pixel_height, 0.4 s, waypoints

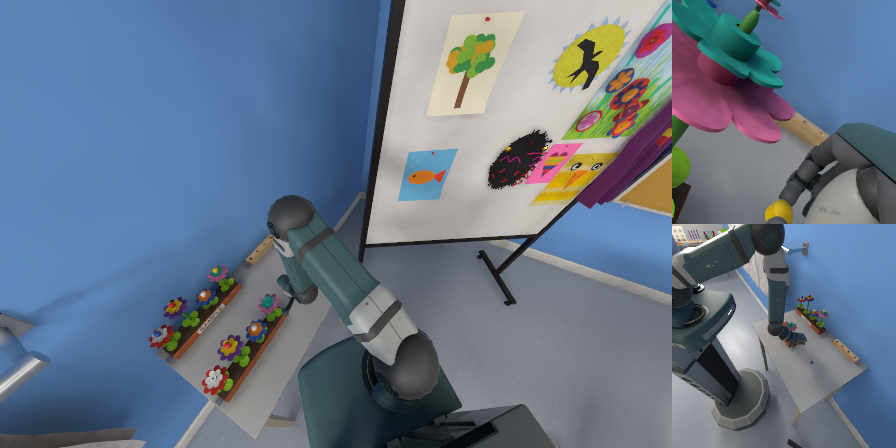R -206 881 419, -11 99 10, -67 -15 73, 5, tips 18 32 106, 18 60 108, 7 43 67. Base. Camera 962, 0 74 67, 100 0 0

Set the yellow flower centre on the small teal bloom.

R279290170500491500495t500504498i501494498m500501497 B500500500
